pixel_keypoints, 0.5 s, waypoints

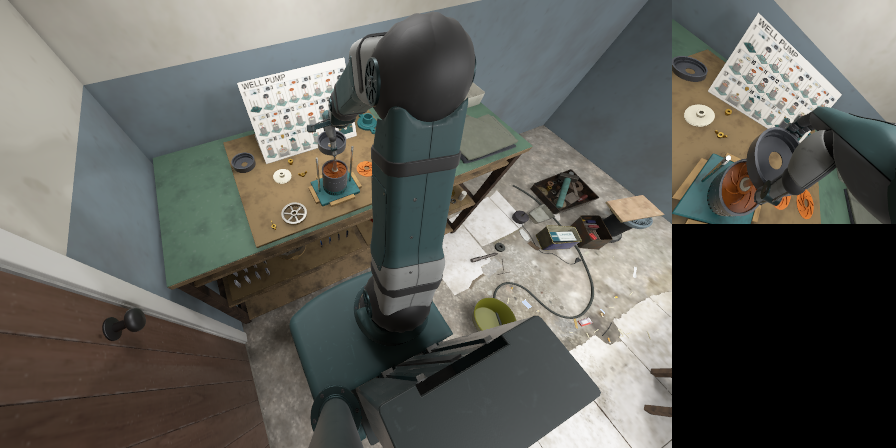R -16 -265 807, 0 50 87, -20 -85 49, 86, tips 15 -3 125, 22 98 125, 4 98 125. Base. Head -24 60. Camera 797, 0 -50 -86

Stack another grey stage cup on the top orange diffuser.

R496328484499394489494364482t500511501i499492501m500496500 B500500500 E500496
